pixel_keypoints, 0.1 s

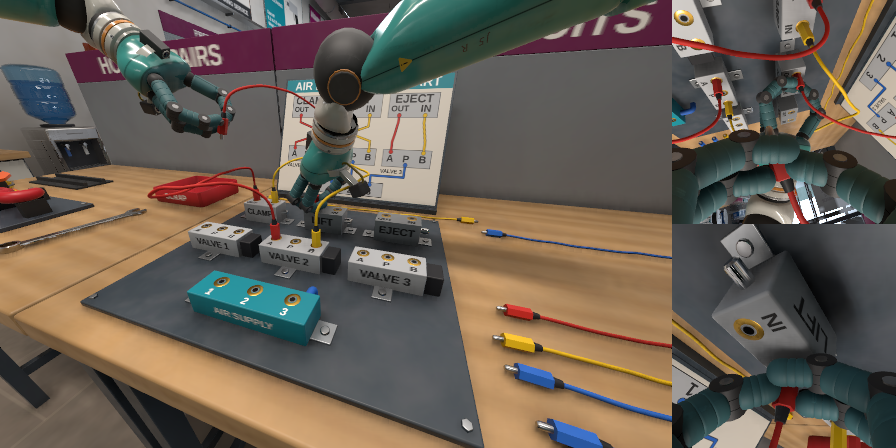R -34 -40 433, -20 52 83, -72 50 -48, 0, tips 0 -11 131, 12 -1 129, -12 14 131. L -176 -154 355, 75 61 26, 31 -66 68, 0, tips 0 10 130, 12 0 127, -12 -12 131. Base. Head 0 26. Camera 1058, 0 -90 -43

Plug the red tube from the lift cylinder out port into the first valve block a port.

R492395501487461506475472495t500495500i500509501m500506500 L317264500t500494497i500501499m500512493 B500500500
